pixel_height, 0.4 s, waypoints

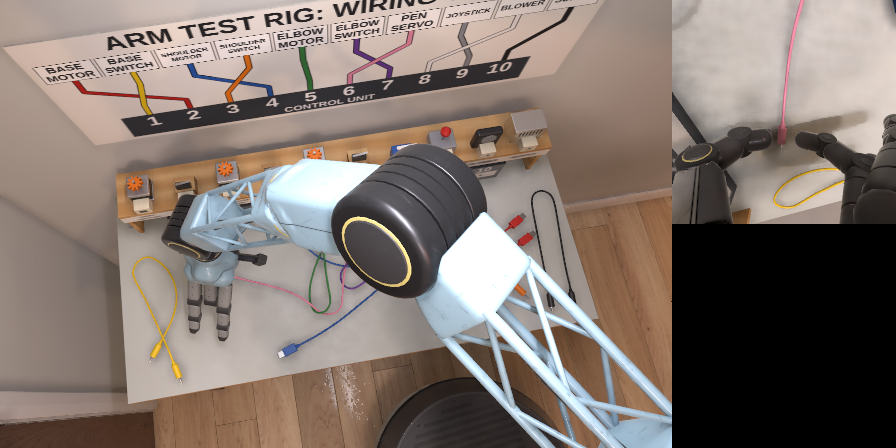R -225 1124 241, 0 100 -6, -18 -6 -98, 27, tips 0 -26 158, 30 124 157, 0 24 160, -30 120 161. Base. Camera 1157, 0 96 30, 100 0 0

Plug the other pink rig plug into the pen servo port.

R223275005500501501490t500504500i500499501m500496500r500505495 B500500500
